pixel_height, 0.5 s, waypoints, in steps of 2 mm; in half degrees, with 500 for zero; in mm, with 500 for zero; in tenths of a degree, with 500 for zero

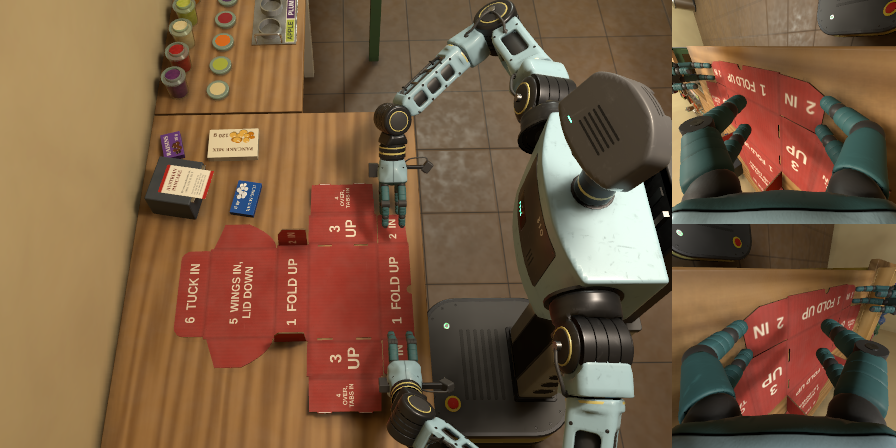R 96 1279 685, 1 71 -70, 1 -70 -71, 76, tips 18 -45 131, 19 46 131, -19 46 132, -19 -45 131. L 99 1279 353, 0 72 69, 0 69 -72, 76, tips 18 45 131, 19 -47 132, -19 -47 132, -19 46 131. Base. Camera 2184, -2 89 46, 100 3 0

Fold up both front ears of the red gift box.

R391212467483500500503t501498501i500500500m500500500r500497500 L399347467517500500503t500503500i500500500m500500500r500502499 B500500500
